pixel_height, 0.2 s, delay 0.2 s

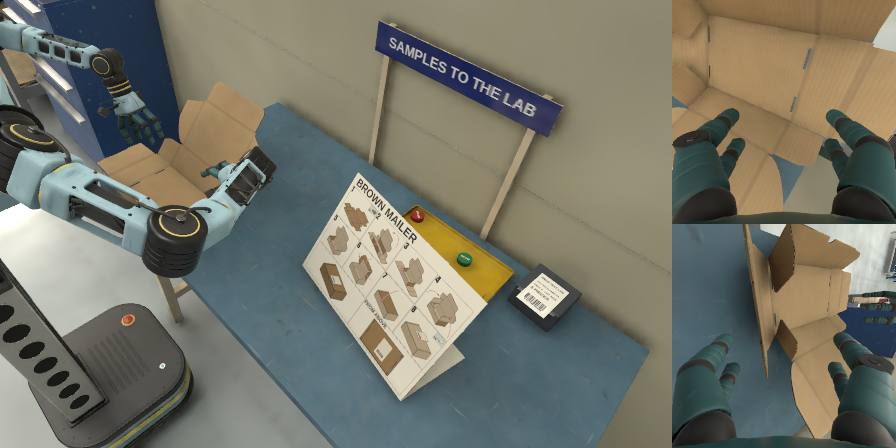R -244 811 846, -50 76 42, -52 -65 56, 104, tips 18 -60 131, 19 60 131, -19 59 131, -19 -60 131. L -517 837 1088, 30 92 -26, -81 39 43, 90, tips 19 52 131, 19 -55 131, -19 -53 131, -19 56 131. Base. Camera 956, 4 73 68, 100 -6 0

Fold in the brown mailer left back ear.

R203169172472499479501t500500500i500500500m500500500r500500500 L147125096477478480483t500490500i500508500m500510500r500493500 B500500500
